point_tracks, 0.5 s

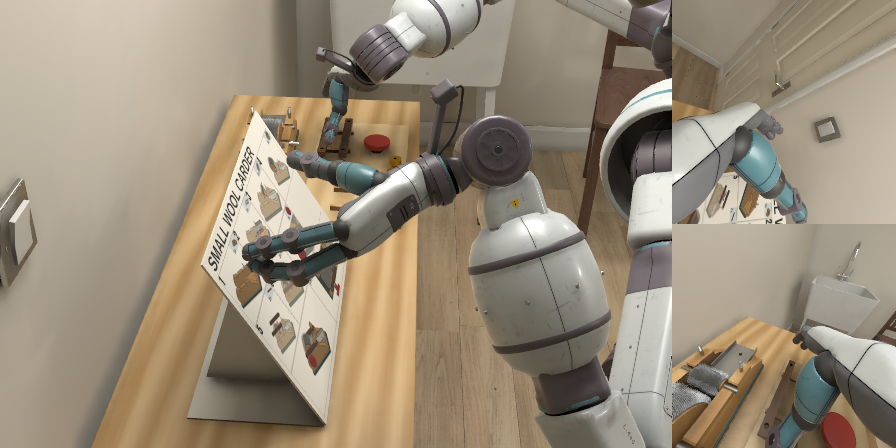R -19 -209 1885, -35 77 53, 1 -56 83, 119, tips 21 -44 130, 30 159 130, 6 160 132. L -64 -20 1065, -92 -8 39, 30 -79 54, 119, tips 21 13 152, 30 -130 154, 6 -130 154. Base. Camera 923, 0 -83 -55
0: (346.7, 70.4, 1.821)
1: (325.3, 137.3, 1.827)
2: (326.4, 105.4, 1.942)
3: (0.021, -0.044, 0.130)
4: (0.030, 0.159, 0.130)
5: (0.006, 0.160, 0.132)
10: (376.2, 213.4, 1.018)
11: (298.5, 161.0, 1.102)
12: (258.8, 254.3, 1.027)
13: (0.021, 0.013, 0.152)
14: (0.030, -0.130, 0.154)
15: (0.006, -0.130, 0.154)
base: (0.000, 0.000, 0.000)

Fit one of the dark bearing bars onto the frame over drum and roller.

0: (342.7, 80.6, 1.835)
1: (321.9, 147.1, 1.841)
2: (323.2, 115.1, 1.956)
3: (0.021, -0.037, 0.138)
4: (0.030, 0.152, 0.137)
5: (0.006, 0.153, 0.138)
10: (376.2, 213.4, 1.018)
11: (298.5, 160.9, 1.102)
12: (258.8, 254.2, 1.027)
